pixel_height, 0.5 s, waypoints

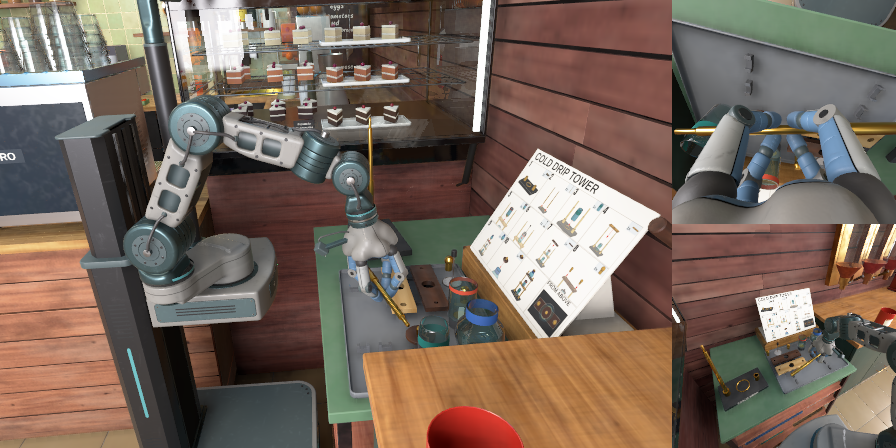R 74 523 830, 21 98 0, 49 -10 86, 18, tips 0 -18 157, 19 0 157, 0 19 157, -19 0 157. Camera 625, -2 41 91, 100 4 0

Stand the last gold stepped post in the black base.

R405235207496451451485t500511495i486500492m500483491r516500492
